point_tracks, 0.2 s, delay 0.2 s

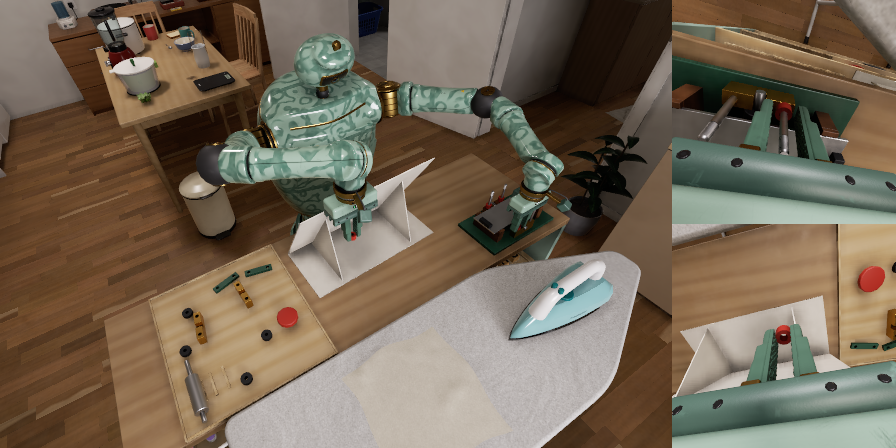R 38 21 877, 6 69 72, -85 41 -32, 16. L 539 2 1107, 6 69 72, -85 41 -33, 26. Base. Camera 889, -6 -69 -72
0: (349.3, 193.6, 0.791)
1: (357.6, 228.7, 0.883)
2: (344.7, 235.2, 0.871)
10: (530.6, 193.5, 1.020)
11: (512.2, 227.1, 1.099)
12: (522.9, 220.6, 1.114)
base: (0.000, 0.000, 0.000)

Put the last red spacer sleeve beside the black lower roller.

0: (349.3, 193.6, 0.791)
1: (354.8, 230.1, 0.880)
2: (347.6, 233.8, 0.874)
10: (536.4, 180.2, 0.986)
11: (517.0, 215.8, 1.065)
12: (528.0, 209.3, 1.080)
